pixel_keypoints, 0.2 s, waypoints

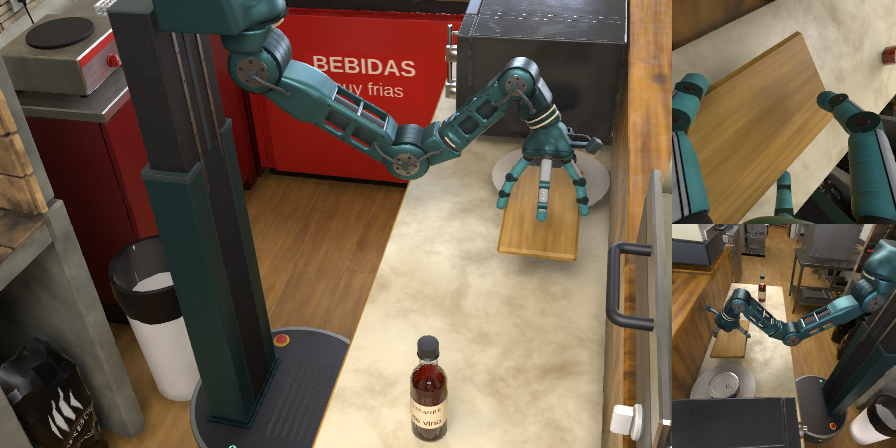R 384 -30 1454, -7 99 10, -96 -4 -26, 132, tips 0 -88 150, 42 24 159, -76 44 151. Camera 1035, -8 -78 -62

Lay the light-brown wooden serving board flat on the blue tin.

R712353526738449525675447525t500524506i500500500m532483508
